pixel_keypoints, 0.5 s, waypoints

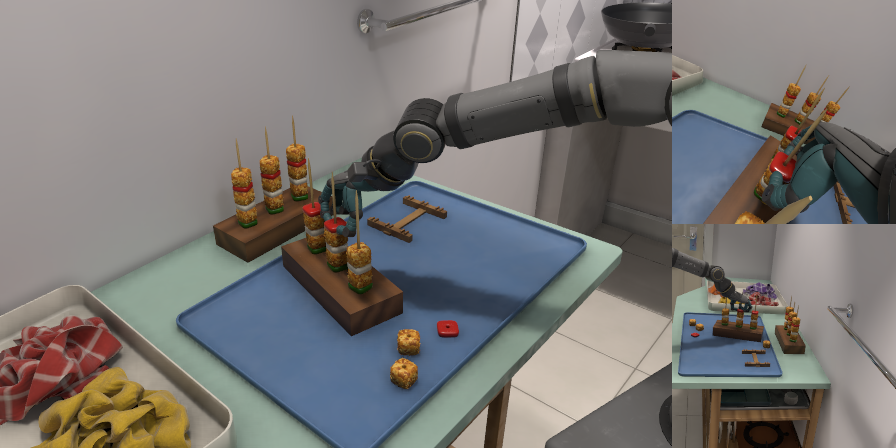R -3 9 898, -25 91 34, -52 -42 75, 14, tips 15 21 90, 14 57 91, 5 38 52. Base. Camera 578, -5 -86 -51

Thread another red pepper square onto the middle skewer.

R521379495509506487491484502t497487500i498514499m500499505 B500500500
